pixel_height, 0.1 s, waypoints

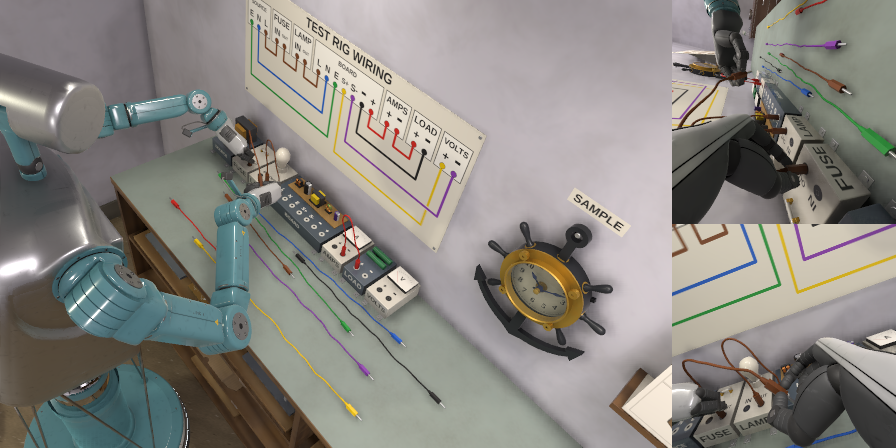R -73 1007 1051, -26 49 83, 96 0 29, 1, tips 18 34 106, 18 56 109, 6 45 64. L -125 1063 1218, 44 83 34, -66 4 75, 2, tips 14 -36 125, 15 -61 126, 6 -45 63. Base. Camera 1136, 10 73 67, 99 -13 0

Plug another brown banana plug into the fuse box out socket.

R255171153508492503501t500503499i500496498m500500500 L246156081501500501513t501509499i499492499m500501504 B500501500
